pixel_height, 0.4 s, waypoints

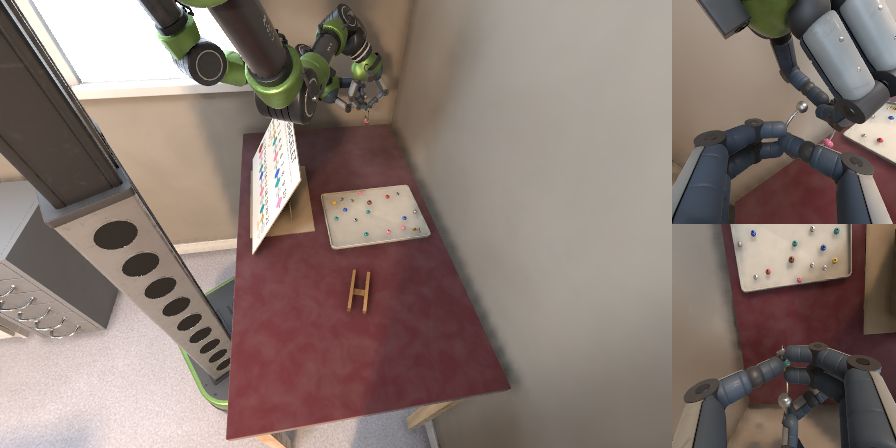R 109 502 878, 11 98 -15, -98 9 -16, 0, tips 0 -9 129, 12 10 131, -12 7 130. L 102 501 936, 97 14 -20, -24 47 -85, 0, tips 0 3 129, 12 -6 132, -12 -6 132. Base. Camera 732, 2 77 64, 100 -2 0

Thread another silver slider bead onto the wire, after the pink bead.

R367110220500501499500t500501498i500497498m500500500 L363097230499500500500t500495498i500504497m500505497 B500500501
